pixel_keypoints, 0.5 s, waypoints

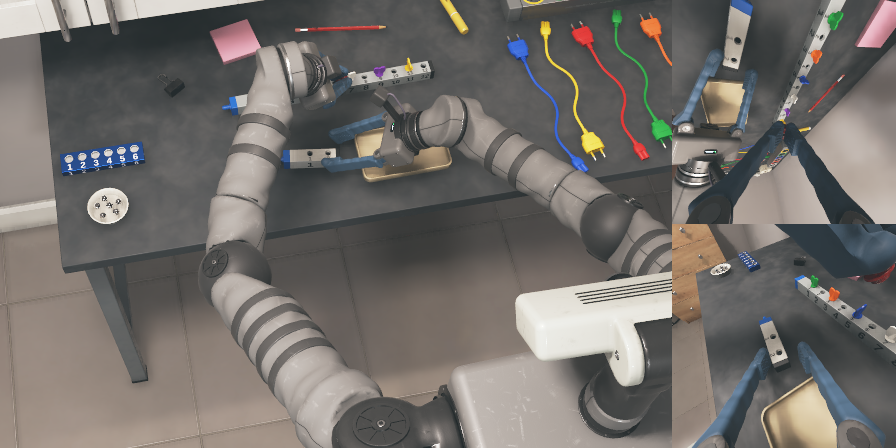R 0 -130 1971, -78 14 61, 20 -86 46, 44. L 6 -244 1890, 35 -8 93, -36 -93 5, 1. Camera 1720, 2 -46 -89

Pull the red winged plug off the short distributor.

R551356501491388505507339506 L477279500502276500504290500
